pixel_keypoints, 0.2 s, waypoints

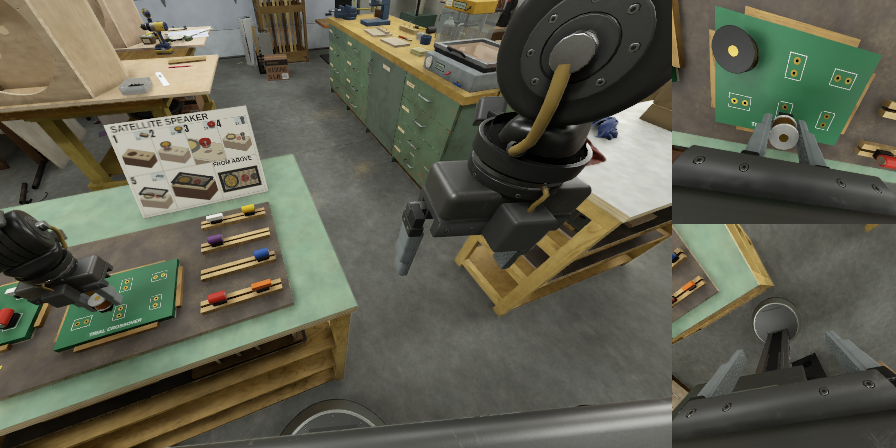R 136 41 285, 0 67 75, 100 -6 5, 110. L -488 164 524, 0 67 74, 94 -25 22, 33. Base. Camera 584, 0 -67 -75

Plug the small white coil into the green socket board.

R672424499 L227574517277616507267620522 B500500500
